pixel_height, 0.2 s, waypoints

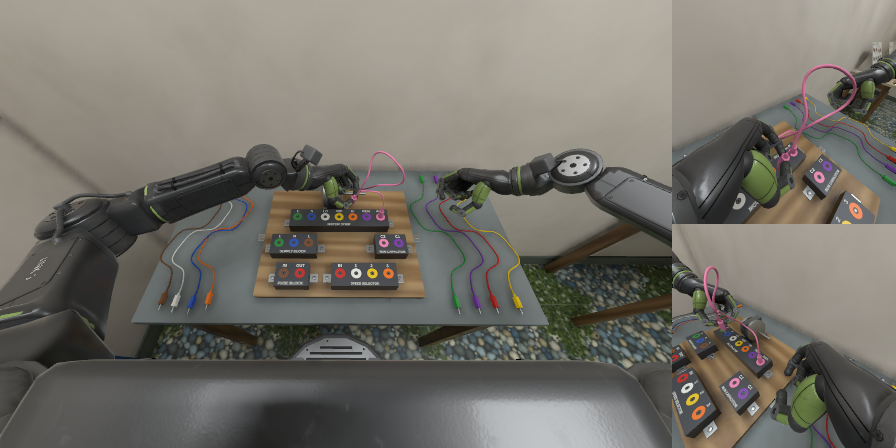R 260 432 341, -54 80 -25, -41 1 91, 11, tips 17 28 106, 18 65 107, 6 43 74, -10 40 66, -21 39 59. L 45 428 351, 60 73 -32, -46 -1 -89, 2, tips 18 -35 107, 19 -57 108, 7 -45 62, -10 -44 55, -22 -42 50. Base. Head 0 56. Camera 582, 0 83 56, 100 0 0

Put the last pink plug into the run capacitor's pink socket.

R443205150500500500501t500500500i500500500m500500500r500500500l501500500 L375214145496491489498t501486492i503514492m500500500r500500500l501501501 B500500500 E500499
